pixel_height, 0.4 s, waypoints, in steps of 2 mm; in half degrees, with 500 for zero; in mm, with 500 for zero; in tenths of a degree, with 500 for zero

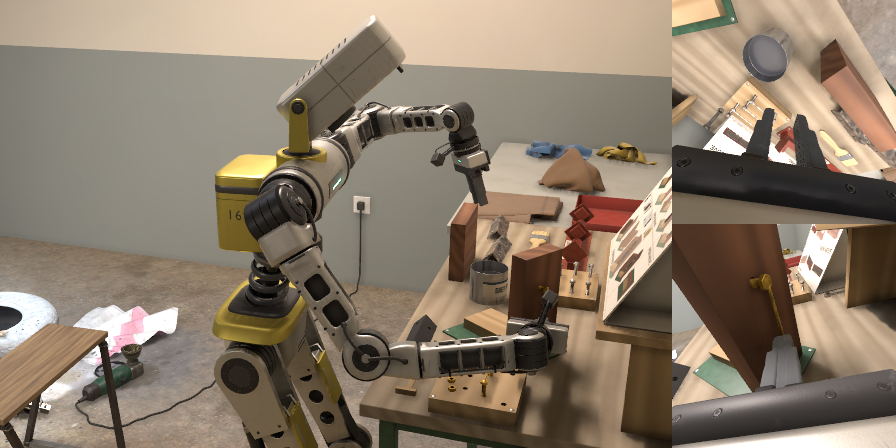R 411 745 1504, 34 20 92, 94 0 -35, 0. L 346 616 1916, 29 95 -7, -22 14 97, 24. Base. Camera 1667, 0 33 94, 100 0 0

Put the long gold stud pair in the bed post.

R545322461499501499500 L479198525500502500500 B500500500
